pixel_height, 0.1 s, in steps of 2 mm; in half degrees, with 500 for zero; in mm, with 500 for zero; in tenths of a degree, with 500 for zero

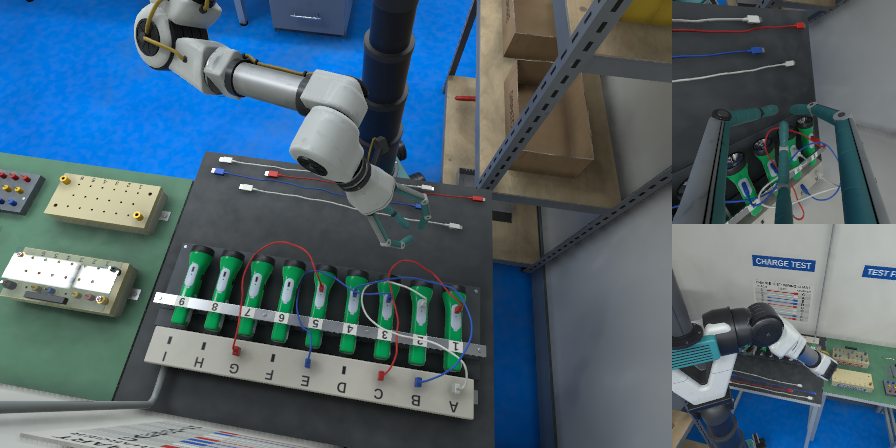R 146 683 304, 57 82 -8, 50 -42 -75, 22, tips 0 -17 200, 15 9 200, -15 8 199. Base. Camera 1594, 0 91 42, 100 0 0

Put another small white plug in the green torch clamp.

R437214446508516487501t500500500i500500500m500500500 B500500500
